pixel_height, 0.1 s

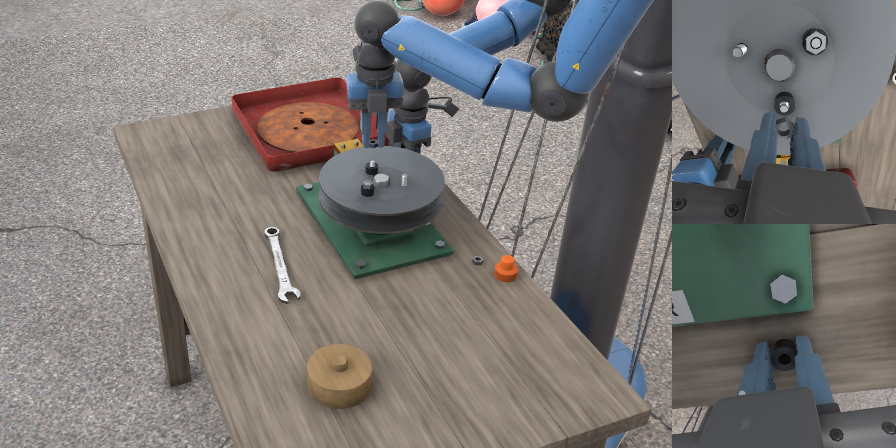R 154 978 1559, 0 100 0, -43 0 90, 23. L 72 808 1390, 0 100 0, -100 0 -8, 16. Base. Camera 994, 0 58 81, 100 -1 0

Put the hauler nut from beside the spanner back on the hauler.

R406167016500500500477 L372141178500500500484 B500500500
